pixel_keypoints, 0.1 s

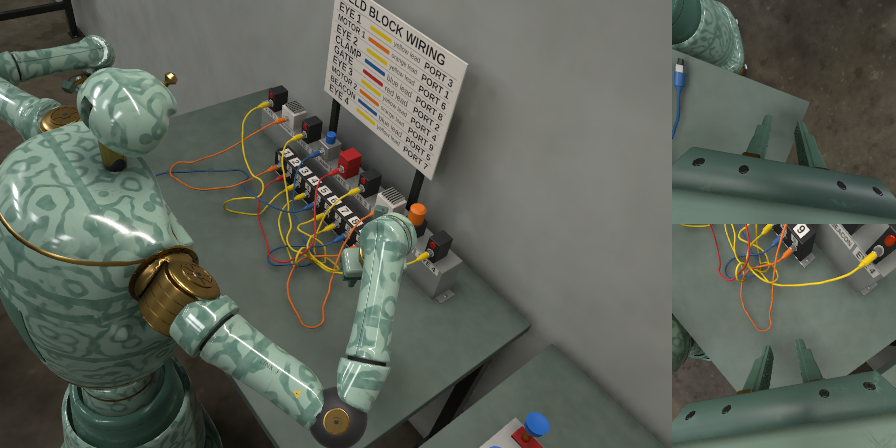R 51 109 1117, -16 41 90, 98 -5 20, 32. L -664 -270 1561, -29 78 55, -71 -56 43, 32. Base. Camera 1937, 12 -69 -71

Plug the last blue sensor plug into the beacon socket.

R539550500 L260292500 B500449500
